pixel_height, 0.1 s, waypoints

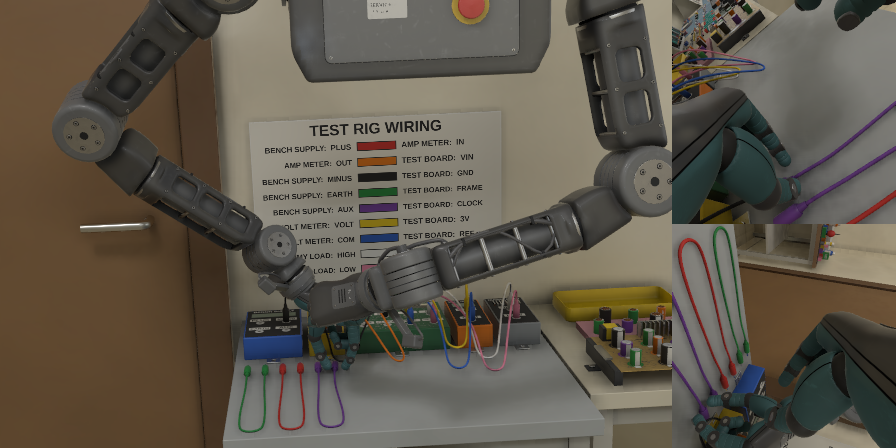R -21 482 1385, -2 50 86, -100 1 -3, 14, tips 15 27 125, 15 67 126, 7 44 74, -10 40 66. L -23 589 1485, 0 100 0, -100 0 4, 6, tips 15 -32 124, 15 -62 125, 6 -44 74, -10 -40 66. Base. Camera 610, -1 23 97, 100 4 0

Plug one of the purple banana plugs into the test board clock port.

R334321128500500500501t500500500i500500500m500500499r500500499 L335362017500500500501t500500500i500500500r500500499 B500500500
